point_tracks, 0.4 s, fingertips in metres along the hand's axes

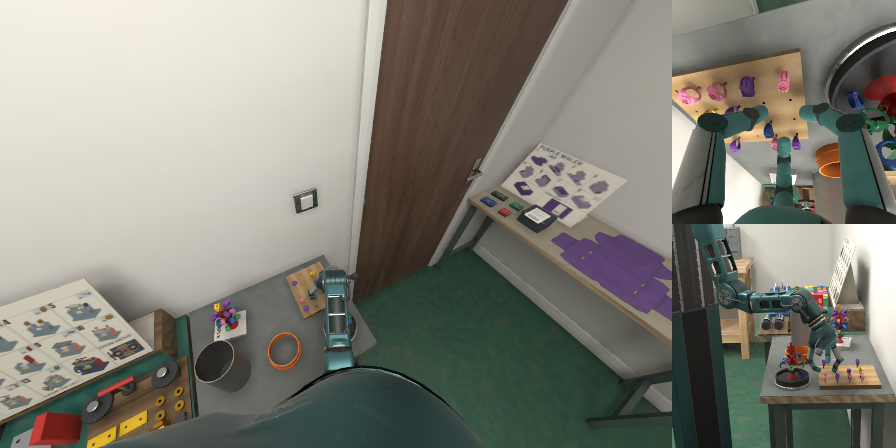R -48 272 869, -26 67 70, -21 67 -72, 44, tips 0 -30 152, 26 15 153, -26 15 153. Base. Head 20 47. Camera 880, 0 -68 -73
0: (330.0, 278.9, 0.785)
1: (324.3, 287.3, 0.892)
2: (320.2, 302.3, 0.846)
3 thumb: (0.000, -0.030, 0.152)
4 index: (0.026, 0.015, 0.153)
5 middle: (-0.026, 0.015, 0.153)
base: (0.000, 0.000, 0.000)
head: (0.348, 0.819)

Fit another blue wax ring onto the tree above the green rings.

0: (332.0, 276.1, 0.778)
1: (325.8, 289.7, 0.871)
2: (322.8, 298.5, 0.842)
3 thumb: (0.000, -0.018, 0.152)
4 index: (0.017, 0.010, 0.152)
5 middle: (-0.016, 0.009, 0.153)
head: (0.350, 0.820)
